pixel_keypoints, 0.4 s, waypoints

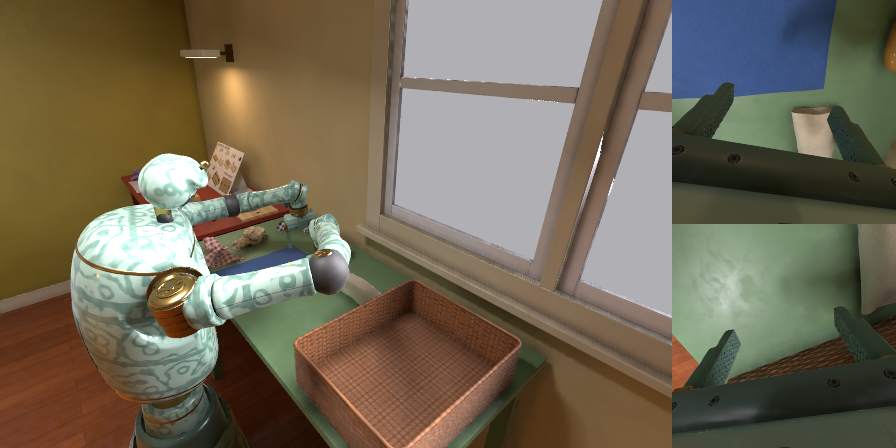R -30 195 1145, 2 86 51, 89 -25 39, 99. L -127 66 1411, 9 88 47, 92 -25 30, 99. Base. Camera 819, 0 -90 -43

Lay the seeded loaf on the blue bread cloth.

R489544500473599500506581500 L463483500 B497517477
